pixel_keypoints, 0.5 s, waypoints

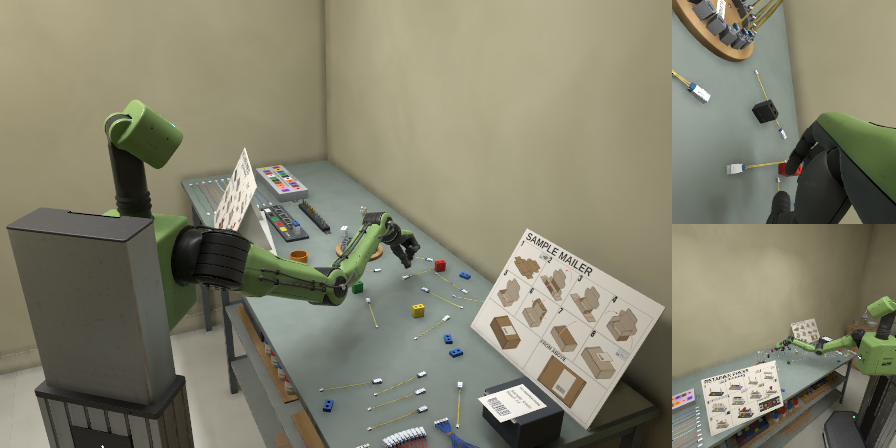R 230 119 1814, 52 81 26, 26 -44 86, 10, tips 17 29 107, 17 65 108, 7 43 74, -10 40 66. Base. Camera 913, -1 -91 -41

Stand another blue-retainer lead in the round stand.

R589521464595581465600576459t500500500i500500500m500500500r500500500 B500500500
